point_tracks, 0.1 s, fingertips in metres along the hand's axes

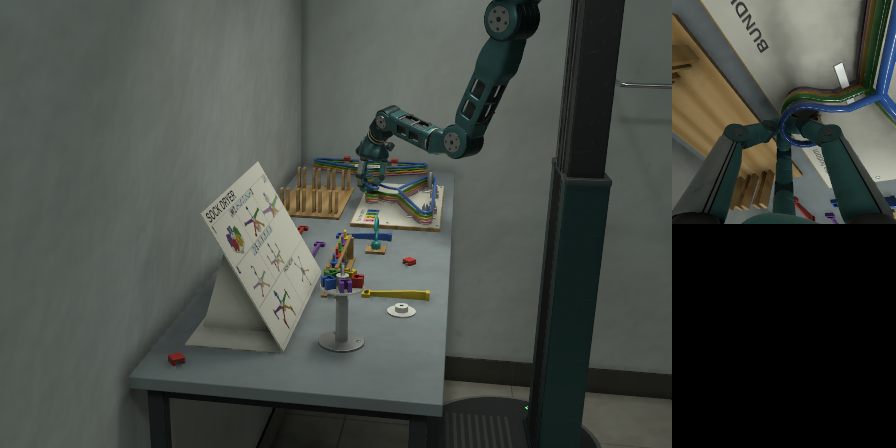R 91 -112 2434, -17 93 32, 35 36 -87, 1, tips 0 -9 152, 7 4 152, -8 4 151. Base. Camera 1528, 1 -95 -30
0: (372.0, 148.0, 2.396)
1: (363.6, 185.0, 2.443)
2: (366.3, 187.1, 2.425)
3 thumb: (0.000, -0.009, 0.152)
4 index: (0.007, 0.004, 0.152)
5 middle: (-0.008, 0.004, 0.151)
base: (0.000, 0.000, 0.000)

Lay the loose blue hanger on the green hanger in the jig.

0: (372.0, 147.9, 2.396)
1: (361.9, 183.5, 2.455)
2: (367.8, 188.4, 2.414)
3 thumb: (0.000, -0.022, 0.152)
4 index: (0.019, 0.012, 0.152)
5 middle: (-0.019, 0.011, 0.152)
